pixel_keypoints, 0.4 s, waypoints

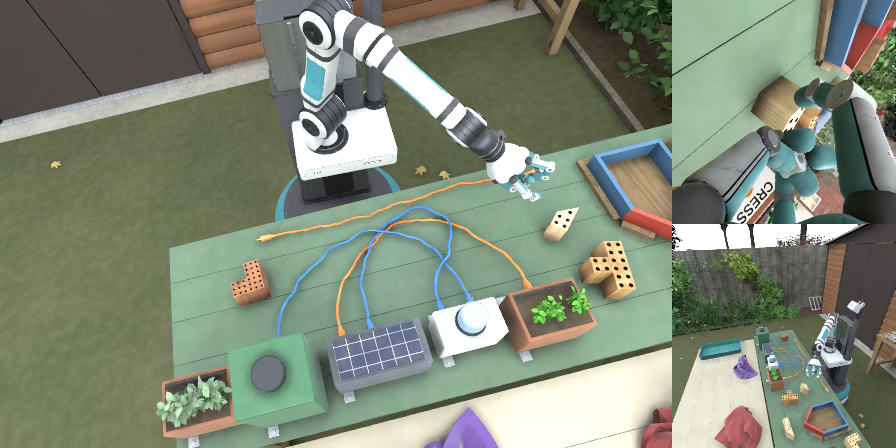R 492 -93 1054, 78 50 38, 22 34 -91, 41, tips 0 30 96, 27 -9 147, 16 22 108, -17 23 146, 16 4 113. Base. Camera 1028, -10 -47 -88

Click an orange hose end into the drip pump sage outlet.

R668385517689410524706413534t500498505i500500501m500501500r500500500l503502494 B500500500
